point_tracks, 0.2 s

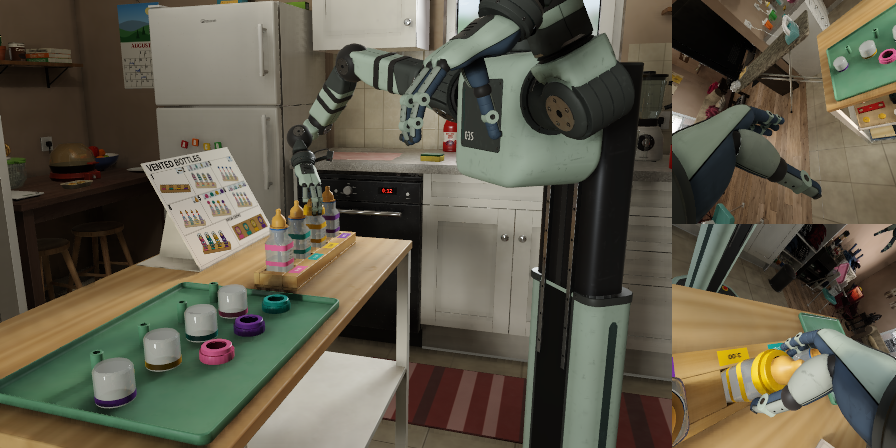R -59 -42 1549, 1 97 23, 25 22 -94, 72, tips 13 -3 104, 20 82 105, 5 82 105, -8 34 56. L 121 -97 618, 1 97 23, 96 -7 25, 81, tips 13 10 103, 18 -89 104, 3 -90 105, -11 -90 102. Base. Camera 442, -1 -97 -23
0: (311.3, 161.4, 1.521)
1: (308.8, 203.7, 1.592)
2: (316.3, 210.5, 1.506)
3: (0.013, -0.003, 0.104)
4: (0.020, 0.082, 0.105)
5: (0.005, 0.082, 0.105)
6: (-0.008, 0.034, 0.056)
10: (454.6, 9.6, 0.591)
11: (494.1, 129.1, 0.631)
12: (406.2, 132.3, 0.605)
13: (0.013, 0.010, 0.103)
14: (0.018, -0.089, 0.104)
15: (0.003, -0.090, 0.105)
16: (-0.011, -0.090, 0.102)
base: (0.000, 0.000, 0.000)

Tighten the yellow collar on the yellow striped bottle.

0: (310.9, 161.8, 1.523)
1: (309.0, 204.5, 1.589)
2: (315.3, 210.5, 1.512)
3: (0.013, 0.004, 0.104)
4: (0.020, 0.077, 0.105)
5: (0.005, 0.076, 0.105)
6: (-0.008, 0.034, 0.055)
10: (454.4, 9.8, 0.591)
11: (494.0, 129.2, 0.631)
12: (406.0, 132.5, 0.605)
